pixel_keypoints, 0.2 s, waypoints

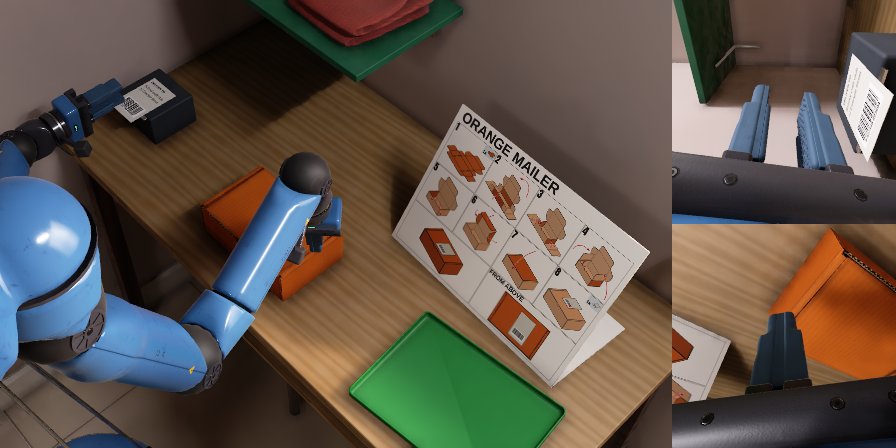R -34 31 1541, 5 45 89, -100 -3 7, 0. L -436 -260 1775, 73 -55 40, -9 51 86, 26. Base. Camera 1381, 0 -63 -78

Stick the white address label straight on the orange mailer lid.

R482472500492521500480519500 L207366507262338510258313512 B500500500
